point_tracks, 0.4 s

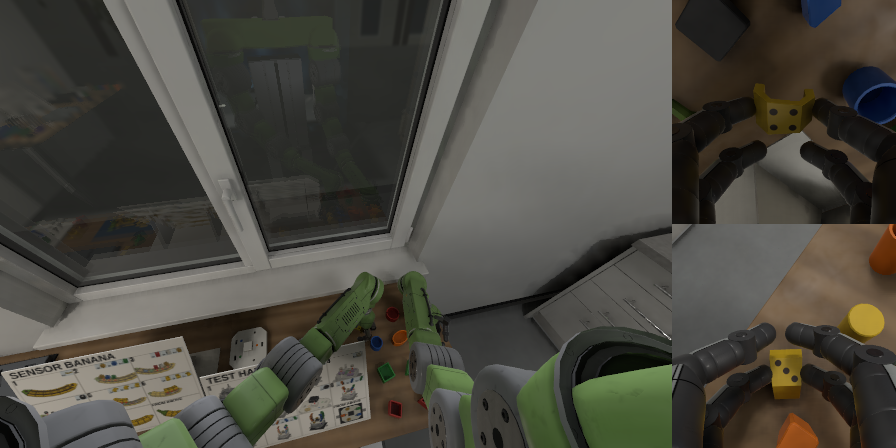R 377 423 818, 47 86 21, -72 51 -48, 6, tips 18 -13 145, 18 9 144, -18 20 146, -18 -17 146. L 74 389 816, -8 79 60, 88 34 -33, 38, tips 19 27 147, 18 -27 147, -18 -21 146, -18 21 146. Base. Camera 923, 0 -69 -73
0: (425.5, 313.4, 0.793)
1: (439.9, 336.1, 0.824)
2: (436.3, 341.4, 0.812)
3: (0.018, -0.013, 0.145)
4: (0.018, 0.009, 0.144)
5: (-0.018, 0.020, 0.146)
6: (-0.018, -0.017, 0.146)
10: (360.3, 311.6, 0.743)
11: (362.7, 333.9, 0.806)
12: (348.2, 326.0, 0.825)
13: (0.019, 0.027, 0.147)
14: (0.018, -0.027, 0.147)
15: (-0.018, -0.021, 0.146)
16: (-0.018, 0.021, 0.146)
base: (0.000, 0.000, 0.000)

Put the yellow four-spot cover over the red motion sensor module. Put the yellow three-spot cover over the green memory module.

0: (430.1, 312.4, 0.794)
1: (443.1, 337.8, 0.819)
2: (438.8, 342.2, 0.809)
5: (-0.018, 0.012, 0.144)
6: (-0.018, -0.008, 0.143)
10: (348.7, 303.3, 0.706)
11: (352.0, 324.4, 0.777)
12: (340.4, 320.0, 0.787)
13: (0.019, 0.022, 0.146)
14: (0.018, -0.021, 0.146)
15: (-0.018, -0.022, 0.146)
16: (-0.018, 0.022, 0.146)
